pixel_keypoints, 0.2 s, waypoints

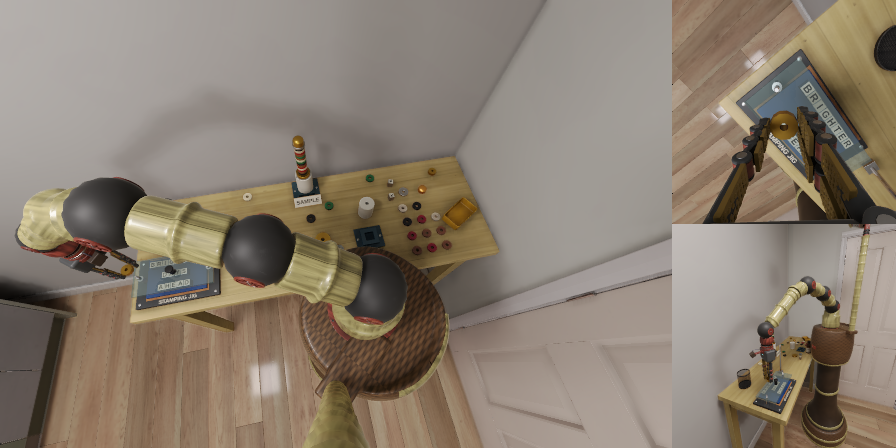R -678 143 913, 2 43 90, 41 -83 38, 33. Camera 1070, 1 -43 -90

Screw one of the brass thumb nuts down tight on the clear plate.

R261553530284578529293561525
